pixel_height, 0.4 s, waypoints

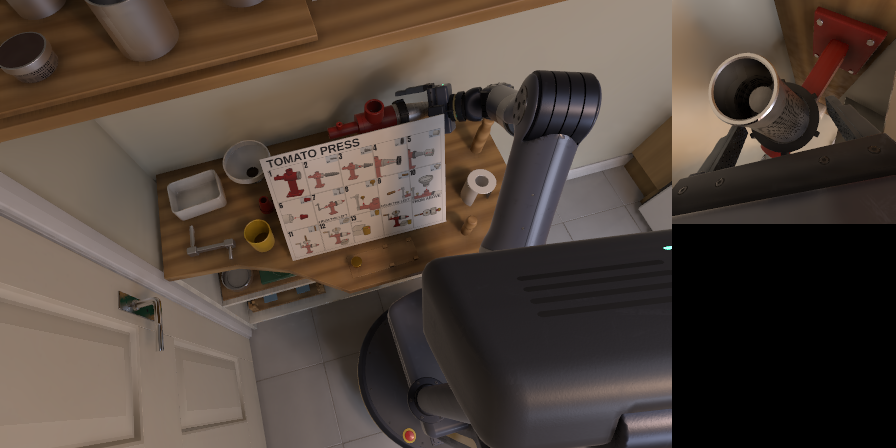R 119 810 659, -88 41 23, 17 73 -67, 96. Base. Camera 974, -6 91 40, 100 7 0

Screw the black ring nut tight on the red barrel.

R403115162580500521460 B500500500
